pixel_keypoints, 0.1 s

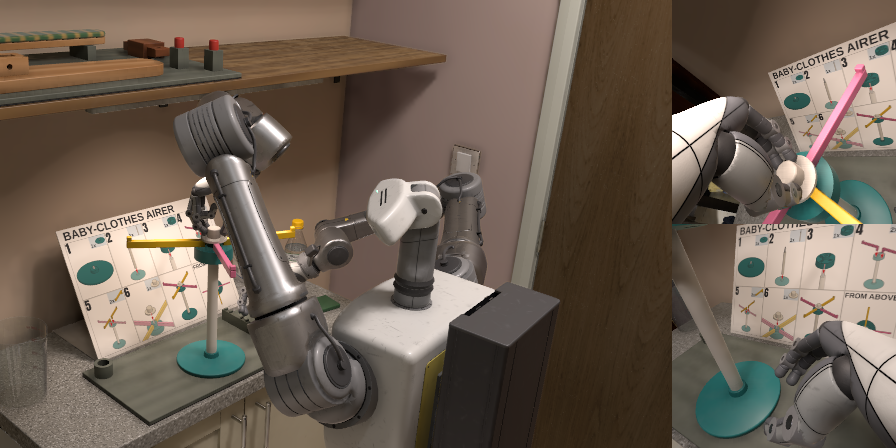R -182 202 1733, -39 88 -27, -86 -25 45, 46, tips 14 20 134, 26 81 135, 7 82 135, -11 44 71. L -253 8 1583, -8 93 36, 99 12 -10, 23, tips 15 -30 135, 26 -68 136, 7 -69 136, -11 -44 71. Base. Camera 922, 8 -93 -36

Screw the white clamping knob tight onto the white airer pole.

R441561500432638499407624501t500500500i500500500r500500500 L379422500384505501372503500t504468487i498514495m499514493r500500497 B500500500
